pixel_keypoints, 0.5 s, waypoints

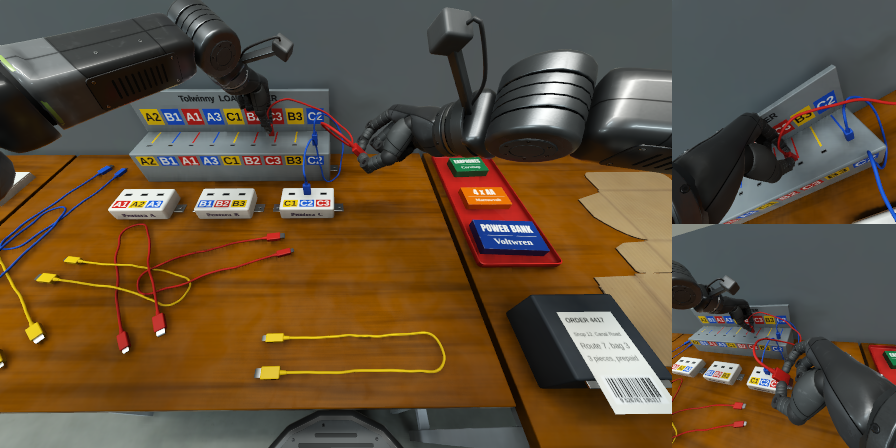R 35 -103 390, -71 43 56, 5 -76 64, 5, tips 19 32 106, 20 60 108, 6 45 62, -10 43 56, -22 42 51. L -153 -225 562, 9 59 80, 4 80 -60, 0, tips 16 -37 124, 16 -56 125, 7 -45 63, -10 -43 56, -22 -42 51. Base. Head 0 36. Camera 423, 0 -64 -76

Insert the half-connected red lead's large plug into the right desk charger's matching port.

R591322500521406504521395496t500509495i501489494m500499501r500500500l501499501 L415282537433368530434361530t502489497i502511497m500501500r500501500l501501500 E499500
